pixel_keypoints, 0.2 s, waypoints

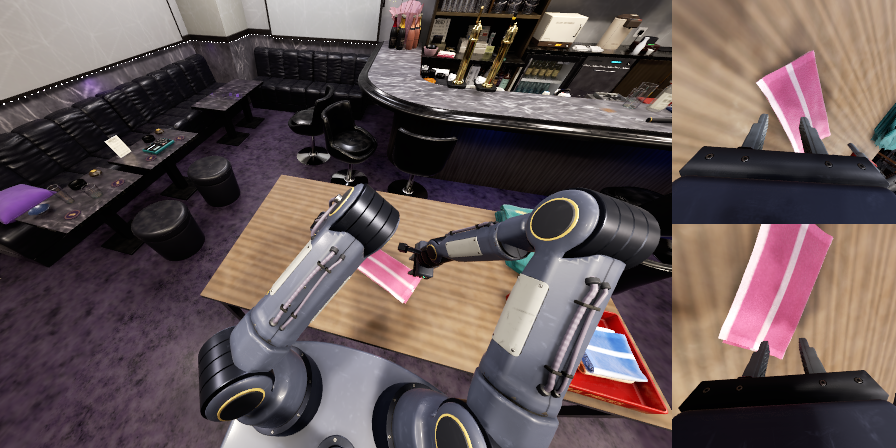R 274 150 805, -7 37 93, 21 -90 38, 42. L 63 111 838, 43 47 77, 84 -52 -15, 45. Base. Camera 822, 0 -65 -76

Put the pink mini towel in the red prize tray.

R590534520575565506574537518 L504525482524540484508550487 B500500500
